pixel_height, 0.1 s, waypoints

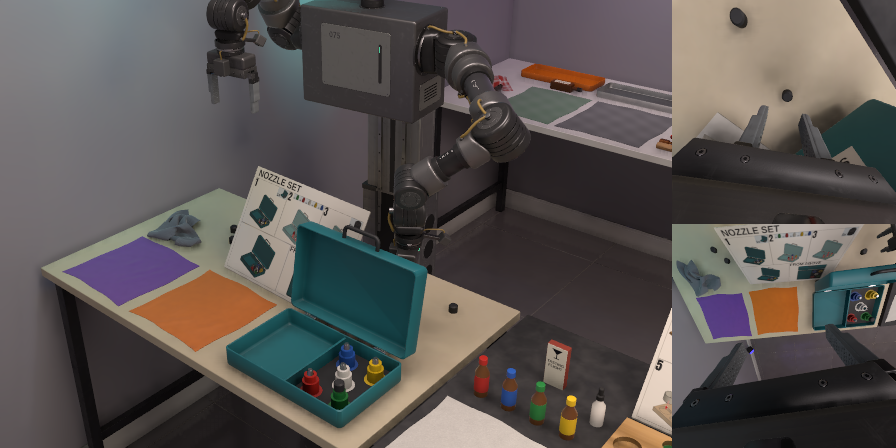R -250 679 1884, 0 100 0, 83 0 -57, 110. L 155 1104 1737, 0 100 0, -20 0 -98, 44. Base. Camera 1230, -1 47 88, 100 2 0

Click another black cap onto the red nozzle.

R233102551 L404302085500499501500 B500500500
